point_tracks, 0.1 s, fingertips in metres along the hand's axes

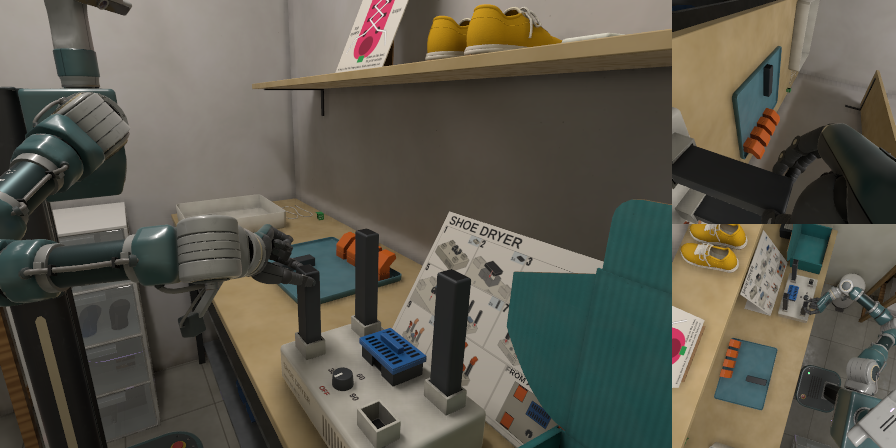R -58 85 663, 76 34 56, -50 -25 83, 32, tips 15 23 124, 24 70 125, 6 70 125, -10 43 56, -22 42 51. Base. Camera 497, -1 -96 -30
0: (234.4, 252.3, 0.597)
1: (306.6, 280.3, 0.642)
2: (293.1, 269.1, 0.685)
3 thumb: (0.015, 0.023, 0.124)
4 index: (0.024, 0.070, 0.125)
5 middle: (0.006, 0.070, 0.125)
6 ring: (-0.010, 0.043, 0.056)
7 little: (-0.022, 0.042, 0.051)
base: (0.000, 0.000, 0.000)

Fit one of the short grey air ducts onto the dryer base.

0: (234.7, 258.9, 0.599)
1: (304.6, 284.7, 0.651)
2: (294.9, 276.4, 0.682)
3 thumb: (0.017, 0.050, 0.116)
4 index: (0.022, 0.056, 0.122)
5 middle: (0.006, 0.057, 0.120)
